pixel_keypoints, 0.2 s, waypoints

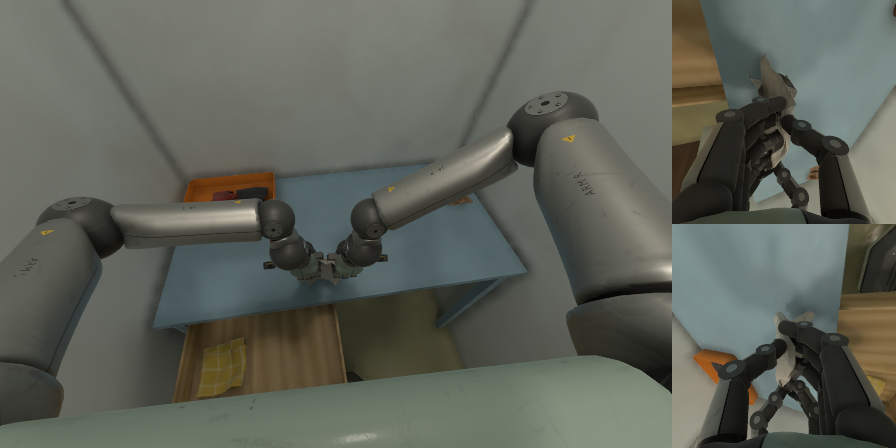R 17 113 721, -17 28 95, 5 96 -27, 0, tips 0 -6 142, 23 3 144, 0 12 148, -23 6 145. L -76 114 718, 8 25 96, -13 -96 26, 0, tips 0 5 143, 23 -6 145, 0 -13 147, -23 -6 145. Base. Head -6 53. Camera 1589, 0 -61 -80

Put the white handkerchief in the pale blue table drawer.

R514545502504552500505558503t500505498i500501500m500491497r500498499 L465549502473553500474558503t500493497i500501499m500509497r500502499 B428567527
